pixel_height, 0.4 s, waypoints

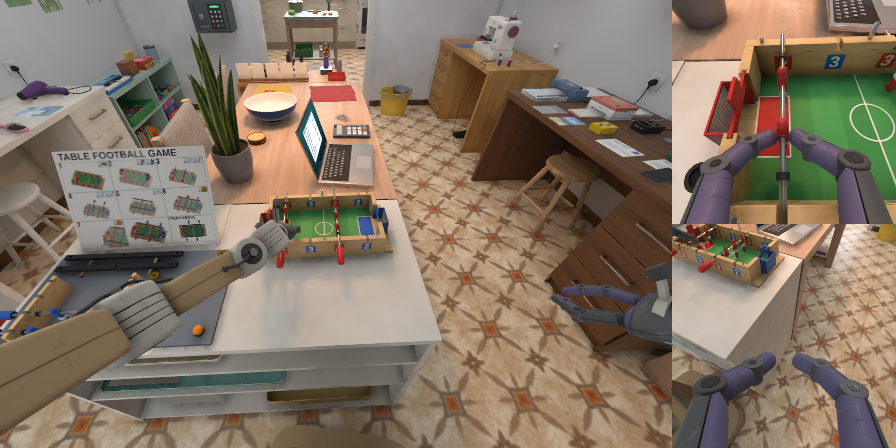R 425 442 253, -36 65 67, 89 0 46, 15, tips 0 -16 146, 0 16 146. L -161 587 566, -7 65 76, 100 0 9, 10, tips 0 12 145, 0 -14 146. Base. Head 7 45. Camera 651, 0 71 71, 100 0 0

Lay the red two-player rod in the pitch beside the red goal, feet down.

R565295210500502500499t500499500i500500500 L282227071500500500502t500501500i500499500 B500500500
